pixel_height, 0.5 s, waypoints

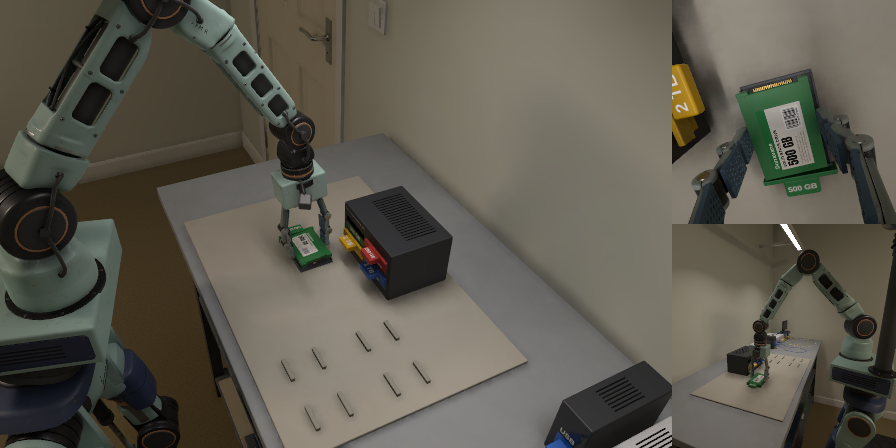R -55 808 946, 8 100 0, -89 7 -45, 69. Base. Camera 846, 1 62 78, 100 -1 0

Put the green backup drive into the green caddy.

R304243034502500504491 B500500500
